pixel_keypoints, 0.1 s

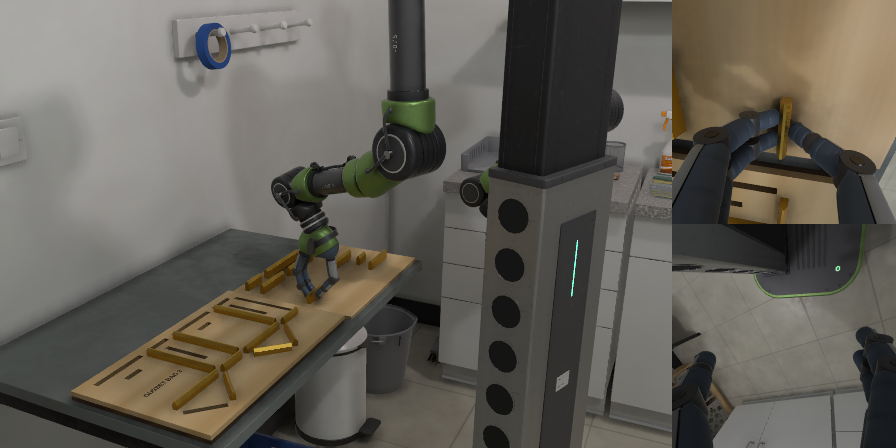R 436 133 1729, 20 97 11, -65 4 76, 126, tips 0 -75 146, 12 74 147, -12 74 147. L -47 146 1613, -9 93 36, 89 24 -39, 6, tips 0 12 145, 12 -12 147, -12 -12 147. Base. Camera 1484, -1 -95 -32

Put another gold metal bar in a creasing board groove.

R673509500708583500657581500i500500500m500500500 L482520499482596500474592498t500472482i500522488m500522488 B500500500
